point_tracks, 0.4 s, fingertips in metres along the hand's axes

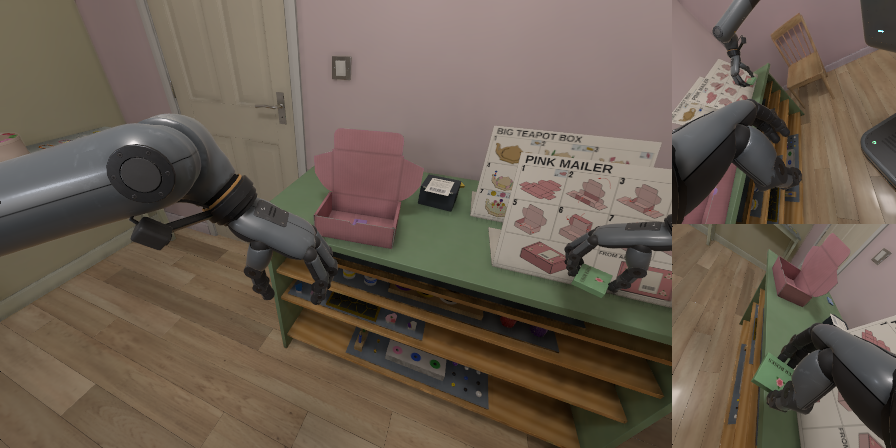R 499 100 537, 0 82 57, -67 -43 61, 44, tips 17 15 124, 26 75 125, 6 76 125, -15 75 121. L -61 93 386, 0 83 56, -100 2 -2, 50, tips 17 -14 123, 27 -80 125, 6 -81 124, -16 -80 121. Base. Camera 1316, 0 -82 -57
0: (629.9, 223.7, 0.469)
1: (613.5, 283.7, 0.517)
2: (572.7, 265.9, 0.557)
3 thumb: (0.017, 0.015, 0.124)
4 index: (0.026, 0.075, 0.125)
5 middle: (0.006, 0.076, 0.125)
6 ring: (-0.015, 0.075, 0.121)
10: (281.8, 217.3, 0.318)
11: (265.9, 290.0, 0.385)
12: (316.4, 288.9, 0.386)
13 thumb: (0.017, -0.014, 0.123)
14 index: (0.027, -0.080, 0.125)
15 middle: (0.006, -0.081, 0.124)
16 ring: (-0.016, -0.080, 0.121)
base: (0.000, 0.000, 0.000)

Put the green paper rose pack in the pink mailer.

0: (630.1, 223.6, 0.468)
1: (608.5, 281.4, 0.521)
2: (577.3, 267.8, 0.551)
3 thumb: (0.017, 0.026, 0.123)
4 index: (0.026, 0.070, 0.124)
5 middle: (0.006, 0.073, 0.124)
6 ring: (-0.015, 0.072, 0.120)
10: (280.9, 217.5, 0.317)
11: (265.2, 290.3, 0.384)
12: (316.0, 289.1, 0.386)
16 ring: (-0.015, -0.080, 0.121)
base: (0.061, 0.007, 0.238)
